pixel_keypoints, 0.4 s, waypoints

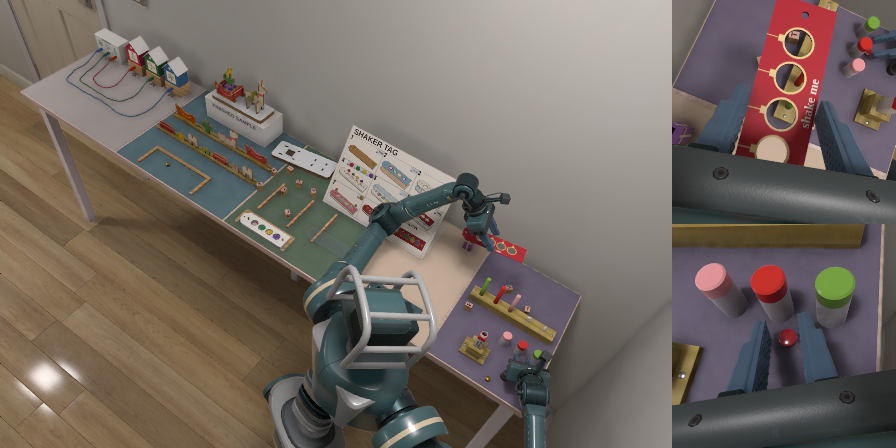R 551 402 1648, 17 -21 96, 96 26 -11, 24. L 463 46 1643, 50 72 49, -40 69 -60, 55. Base. Camera 1518, 8 -63 -77

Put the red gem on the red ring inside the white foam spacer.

R688730510 L640478500652533502657510498 B500500500
